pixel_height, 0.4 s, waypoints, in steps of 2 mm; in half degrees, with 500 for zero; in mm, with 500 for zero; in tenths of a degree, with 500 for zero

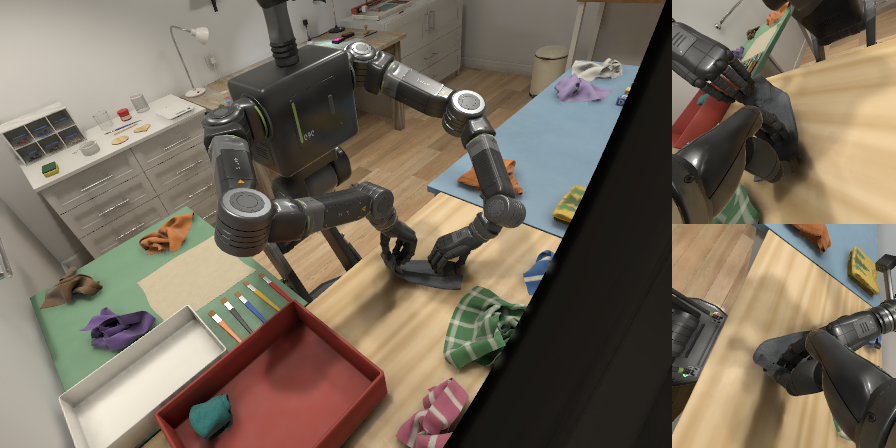R 20 738 718, -27 95 -15, 83 31 46, 1, tips 17 41 123, 21 59 126, 4 56 125, -13 51 122, -27 52 109. L 171 803 726, -9 100 1, 99 9 -8, 33, tips 16 -24 123, 21 -71 124, 4 -73 125, -13 -71 122, -28 -73 109. Base. Camera 1619, -11 64 76, 99 17 0

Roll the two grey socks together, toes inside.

R390256441500500500499t500514494i499487495m500496498r500500500l500500500 L447264406500500505477t500484497i500509500m500507500r500506500l501506500 B500500500
